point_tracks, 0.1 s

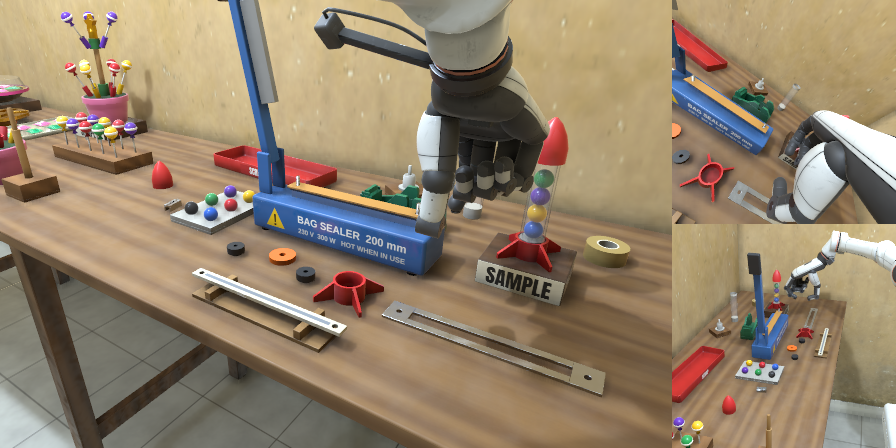R 128 -1 538, -4 90 44, 54 -36 77, 26, tips 23 33 155, 23 100 156, 9 61 106, -14 57 94, -31 55 84. Base. Camera 344, 0 -91 -42
0: (462.7, 118.1, 0.484)
1: (438.5, 229.0, 0.520)
2: (452.6, 214.9, 0.555)
3: (0.023, 0.033, 0.155)
4: (0.023, 0.100, 0.156)
5: (0.009, 0.061, 0.106)
6: (-0.014, 0.057, 0.094)
7: (-0.031, 0.055, 0.084)
base: (0.000, 0.000, 0.000)

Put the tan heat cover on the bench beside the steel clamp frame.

0: (429.8, 104.9, 0.523)
1: (410.5, 209.2, 0.558)
2: (425.4, 197.2, 0.593)
5: (0.009, 0.061, 0.105)
7: (-0.030, 0.055, 0.084)
